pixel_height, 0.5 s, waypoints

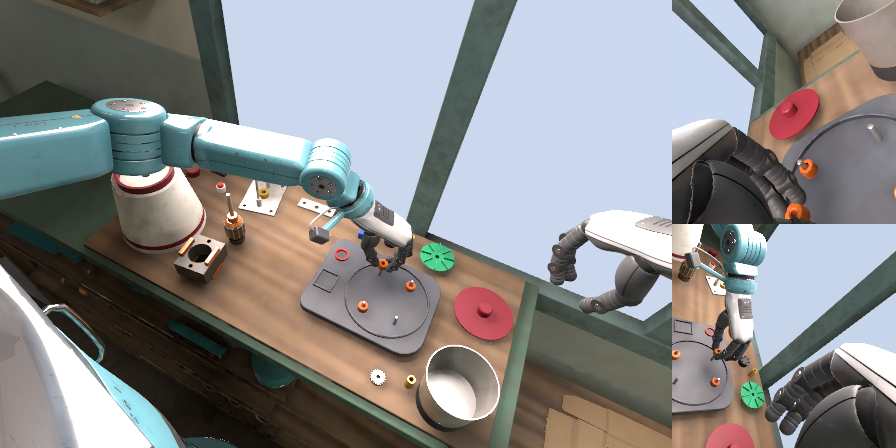R 292 362 227, 0 100 0, -31 0 95, 23, tips 15 28 124, 24 65 125, 6 66 125. L 124 579 404, 5 100 -1, -99 5 11, 9, tips 15 -33 124, 24 -58 126, 6 -57 125. Base. Camera 657, 5 76 64, 100 -7 0

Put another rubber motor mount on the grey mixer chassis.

R576287295500501499500t500500500m500501500 L382263071500500500491t502485495i498509497m500506497 B500500500
